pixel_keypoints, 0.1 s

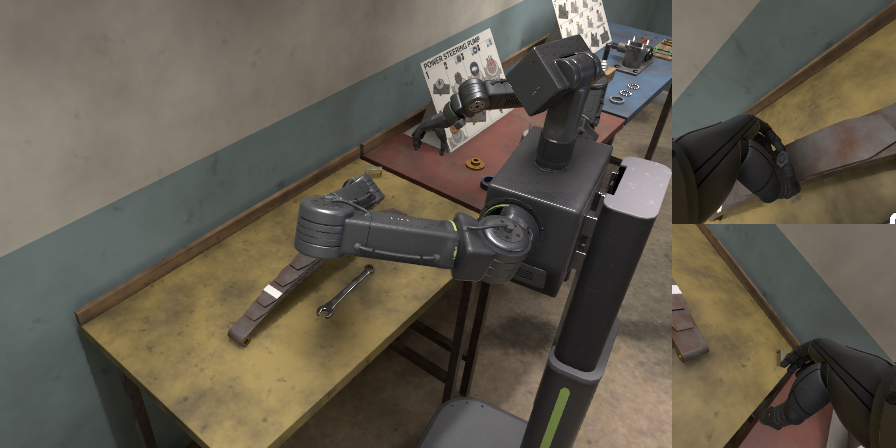R 259 -208 1704, -1 79 61, -90 -27 34, 58, tips 12 4 105, 18 75 105, 4 74 105, -10 75 102, -23 76 91. L -22 42 1473, 0 79 62, 91 26 -33, 9, tips 14 -24 90, 15 -55 91, 5 -36 62, -8 -34 55, -18 -32 50. Base. Camera 1038, 1 -79 -61

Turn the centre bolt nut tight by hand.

R596329500607393499577382501t500500500i500500500r500500500l500500500 L490464500494526501486523498t500500500i500505500m500500501r500500500l500500501
